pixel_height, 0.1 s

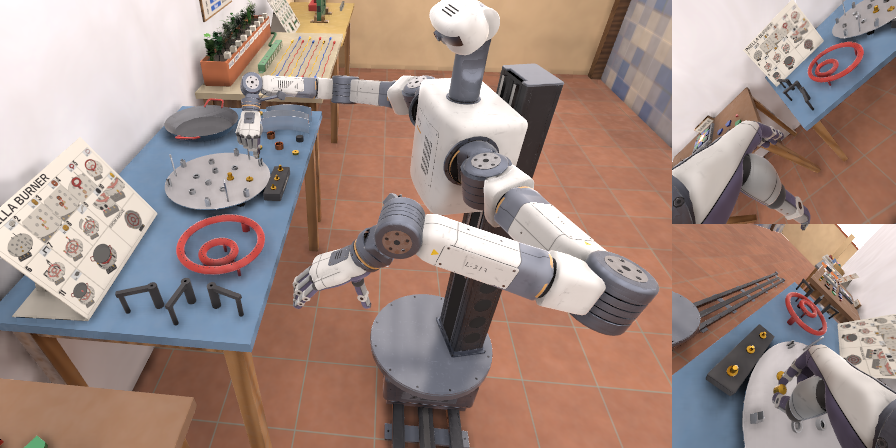R -273 723 1286, 0 100 0, -4 0 -100, 3, tips 15 36 124, 15 61 125, 6 45 63, -11 43 56, -22 42 51. L -7 597 526, 0 100 0, 98 0 -20, 96, tips 15 12 123, 21 -106 124, 4 -106 125, -13 -107 122, -28 -104 102. Base. Camera 819, 0 63 78, 100 1 0

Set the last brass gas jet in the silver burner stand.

R253155097500481500497t501514496i502487496m500499501r500500500l501499500 L333297223 B500500500
